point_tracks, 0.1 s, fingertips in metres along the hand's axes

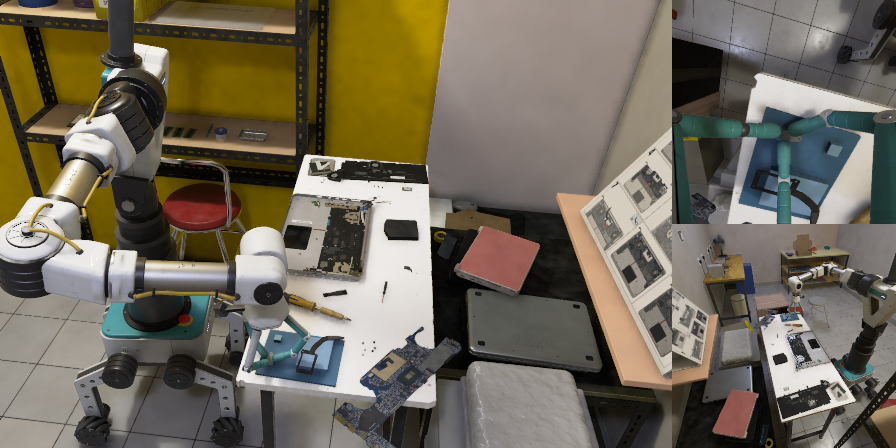R -135 289 1183, -3 81 58, 37 -53 76, 11, tips 0 -11 166, 11 6 167, -11 6 167. Camera 1668, 4 -81 -59
0: (265.8, 324.4, 1.113)
1: (264.3, 372.7, 1.171)
2: (271.3, 361.6, 1.195)
3 thumb: (0.000, -0.011, 0.166)
4 index: (0.011, 0.006, 0.167)
5 middle: (-0.011, 0.006, 0.167)

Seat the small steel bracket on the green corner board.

0: (265.7, 320.1, 1.108)
1: (264.6, 368.3, 1.167)
2: (270.9, 358.2, 1.188)
3 thumb: (0.000, -0.010, 0.166)
4 index: (0.009, 0.005, 0.166)
5 middle: (-0.009, 0.006, 0.166)
